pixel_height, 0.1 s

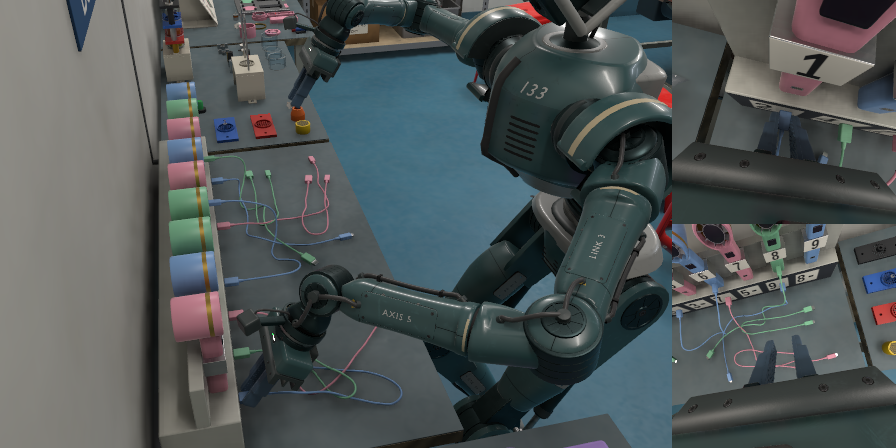R -89 571 1286, -50 86 -11, -22 0 98, 23. L -129 747 643, -55 83 -12, -22 0 98, 16. Base. Camera 791, 0 57 82, 100 1 0

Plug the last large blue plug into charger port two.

R295097220 L252390045500500500484 B500500500
